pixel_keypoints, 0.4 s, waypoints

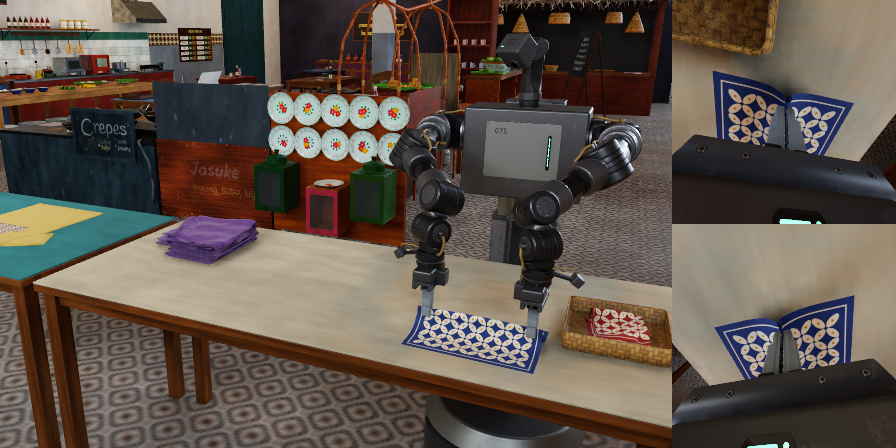R 224 212 1512, 0 96 29, 45 -26 85, 2. L 447 245 1406, 0 96 29, -45 25 -86, 2. Base. Camera 689, 0 -96 -29

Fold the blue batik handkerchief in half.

R593532490589602493591600489 L700557489694632492696629488 B500500500
